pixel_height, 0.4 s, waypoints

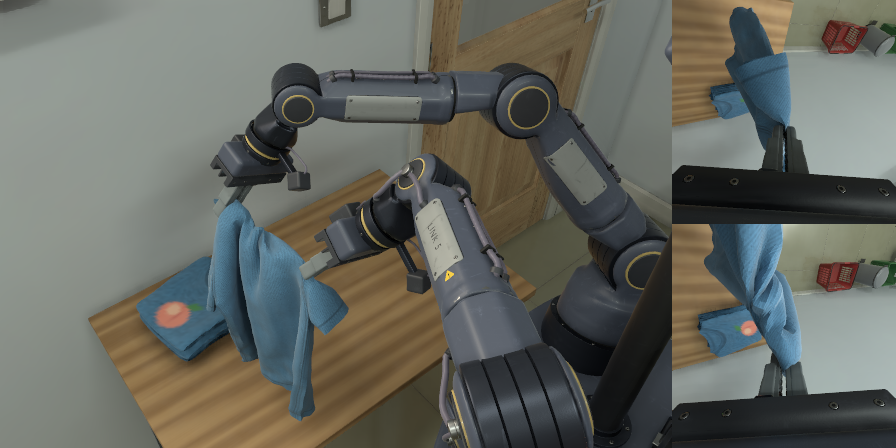R -187 645 714, -55 83 -9, -60 -47 -65, 4. L -49 646 587, -68 72 11, -60 -47 -65, 2. Base. Camera 1105, -2 69 72, 100 2 0

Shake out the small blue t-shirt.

R224206462500500500501 L311268459500500500501 B501500500
